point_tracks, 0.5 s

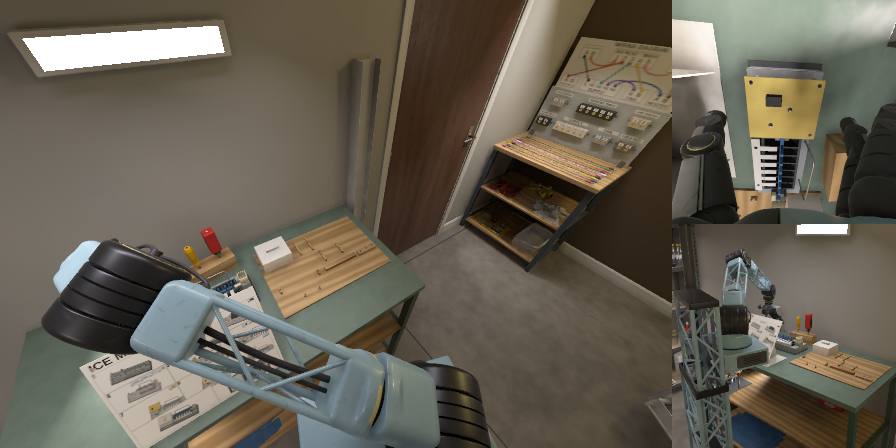R -595 290 860, -1 72 69, -56 -58 60, 152, tips 0 -92 176, 30 122 159, 0 91 178, -30 121 159. Base. Camera 928, 0 -73 -69
0: (138.8, 290.3, 0.777)
1: (161.4, 331.0, 0.808)
2: (153.9, 290.7, 0.911)
3: (0.000, -0.092, 0.176)
4: (0.030, 0.122, 0.159)
5: (0.000, 0.091, 0.178)
6: (-0.030, 0.121, 0.159)
base: (0.000, 0.000, 0.000)

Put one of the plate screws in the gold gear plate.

0: (142.9, 283.9, 0.768)
1: (165.1, 323.4, 0.804)
2: (157.7, 286.7, 0.898)
3: (0.000, -0.080, 0.176)
4: (0.030, 0.124, 0.157)
5: (0.000, 0.078, 0.178)
6: (-0.030, 0.125, 0.157)
